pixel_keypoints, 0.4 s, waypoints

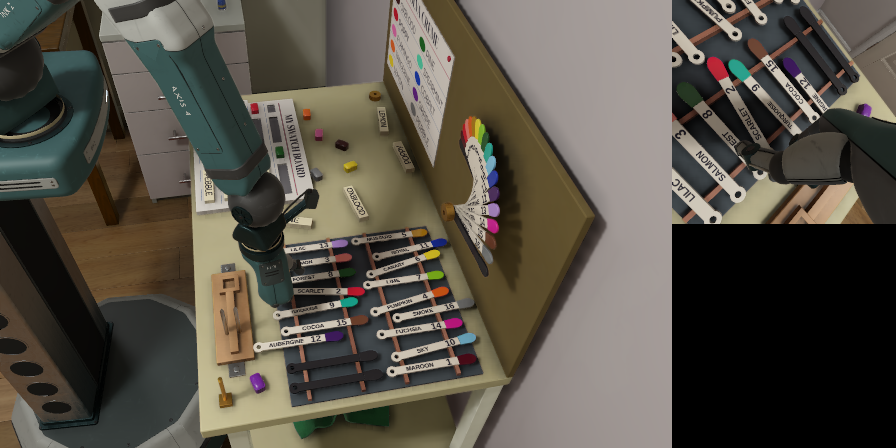R -106 94 978, -20 10 98, 22 97 -5, 0, tips 63 42 114, 20 45 119, 5 40 64. Base. Camera 1633, 2 -67 -75

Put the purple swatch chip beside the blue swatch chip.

R429701393420677407424696407t501499500i500500501 B500500500
